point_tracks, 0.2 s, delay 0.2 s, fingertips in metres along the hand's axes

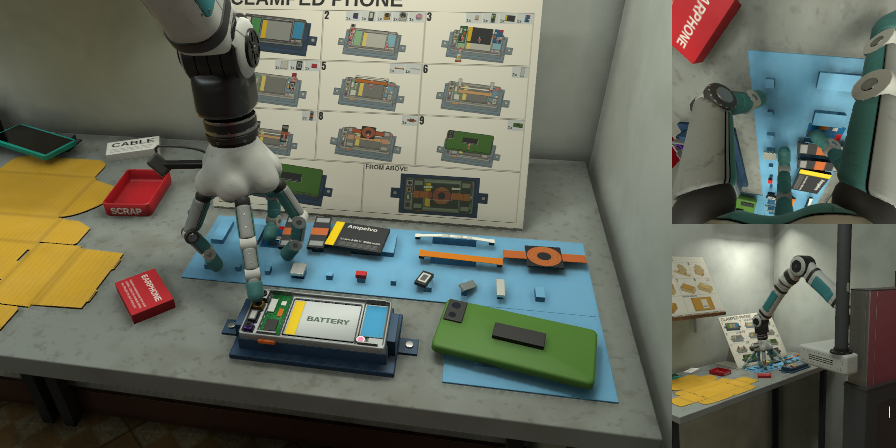R -108 32 781, 7 87 48, 88 -28 39, 75, tips 0 -46 146, 113 -37 129, 26 36 146, -27 37 146, -112 -36 129. Base. Camera 485, -4 -82 -57
0: (235.9, 160.9, 0.723)
1: (214.1, 259.9, 0.763)
2: (283.9, 237.5, 0.800)
3 thumb: (0.000, -0.046, 0.146)
4 index: (0.113, -0.037, 0.129)
5 middle: (0.026, 0.036, 0.146)
6 ring: (-0.027, 0.037, 0.146)
7 little: (-0.112, -0.036, 0.129)
base: (0.000, 0.000, 0.000)

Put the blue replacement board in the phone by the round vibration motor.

0: (231.1, 168.8, 0.713)
1: (207.5, 269.3, 0.751)
2: (281.0, 246.2, 0.788)
5 middle: (0.029, 0.038, 0.148)
6 ring: (-0.027, 0.038, 0.146)
7 little: (-0.113, -0.036, 0.129)
